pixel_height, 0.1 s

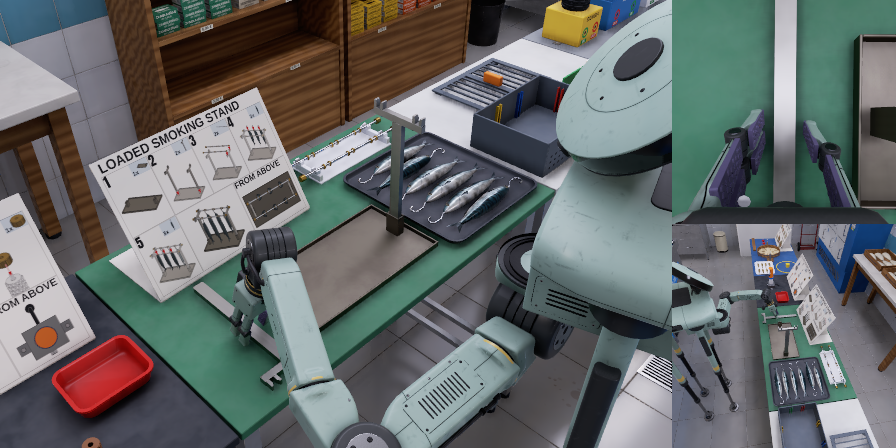R -178 919 881, -24 94 24, 71 0 70, 44. Base. Camera 947, -2 61 79, 100 2 0

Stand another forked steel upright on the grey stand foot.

R252323028500500500460
